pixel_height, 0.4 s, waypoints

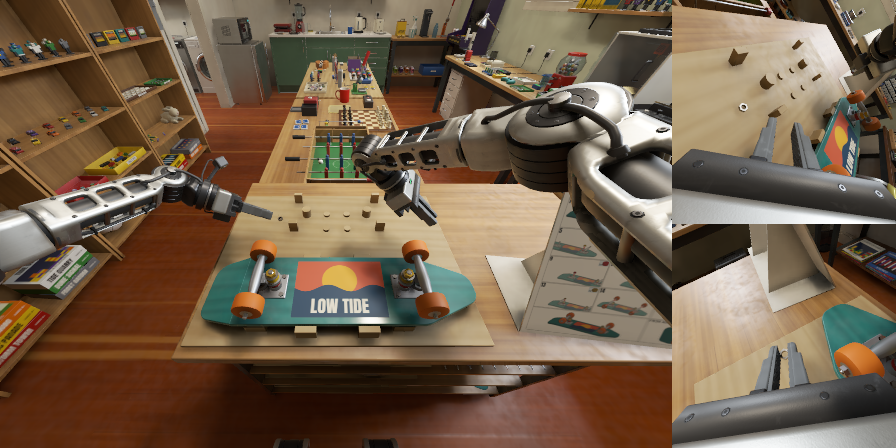R 221 361 381, 73 64 -23, -31 0 -95, 12. L -180 389 425, 82 55 16, 47 -49 -74, 22. Base. Head 0 45. Camera 473, 0 71 71, 100 0 0

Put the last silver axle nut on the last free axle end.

R430217112499500501488 L276209052559522505500 B500500500 E499500
